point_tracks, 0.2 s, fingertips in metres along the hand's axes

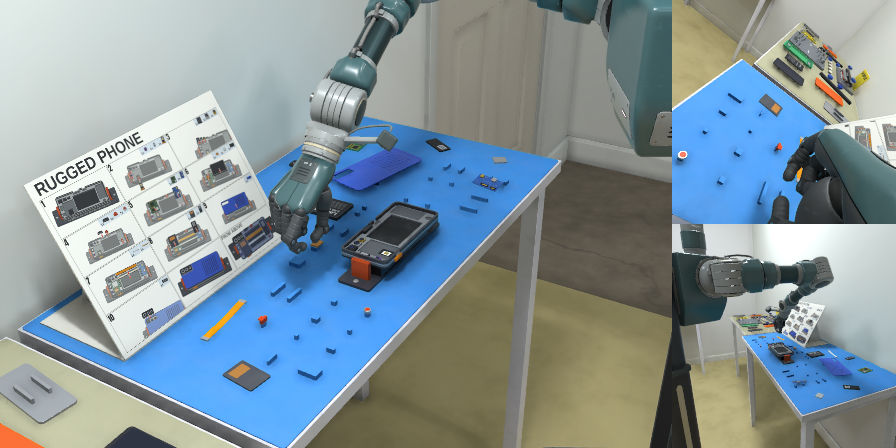R -44 36 1372, 0 89 47, -58 38 -72, 7, tips 18 31 106, 18 63 108, 6 43 74, -10 40 66, -22 39 60. Base. Camera 799, -3 -86 -50
0: (305.1, 175.5, 1.316)
1: (311.8, 243.2, 1.382)
2: (301.1, 250.3, 1.362)
3 thumb: (0.018, 0.031, 0.106)
4 index: (0.018, 0.063, 0.108)
5 middle: (0.006, 0.043, 0.074)
6 ring: (-0.010, 0.040, 0.066)
7 little: (-0.022, 0.039, 0.060)
base: (0.000, 0.000, 0.000)

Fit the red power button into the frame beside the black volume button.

0: (283.0, 189.1, 1.282)
1: (290.7, 258.2, 1.347)
2: (279.1, 265.6, 1.327)
4 index: (0.018, 0.064, 0.108)
5 middle: (0.006, 0.043, 0.073)
